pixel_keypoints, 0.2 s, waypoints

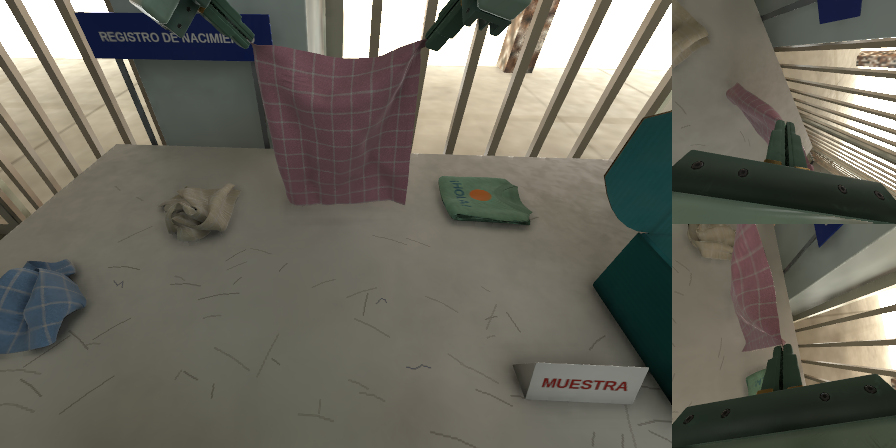R 135 -251 422, -32 18 93, 4 -98 20, 1. L -130 -259 432, 45 17 88, 56 -82 -13, 2. Base. Head 3 42. Camera 425, 0 -74 -67

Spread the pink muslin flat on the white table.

R671115518598227516598212513 L328120516410209515404225514 B500500500
